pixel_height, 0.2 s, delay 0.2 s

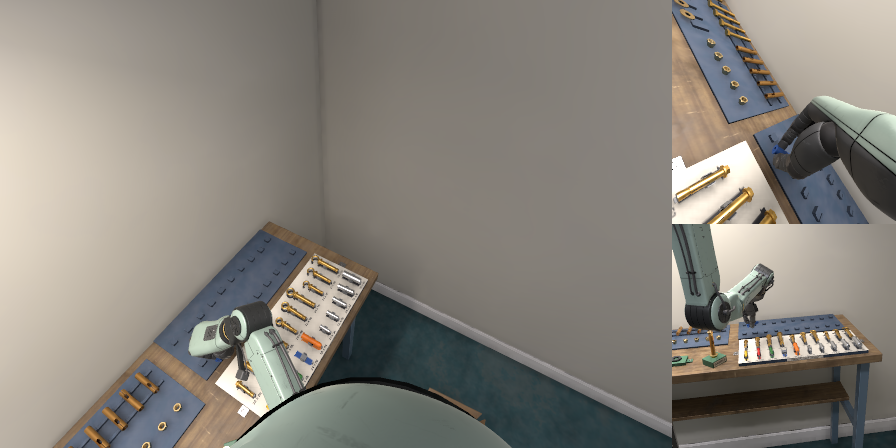R -312 869 292, -5 99 9, -100 -5 2, 1, tips 19 42 148, 22 69 150, 8 54 76, -14 51 67. Base. Camera 951, 0 76 65, 100 0 0

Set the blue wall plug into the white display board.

R228352090501558500499t501511497i502488496m500501500r500501500 B500500500
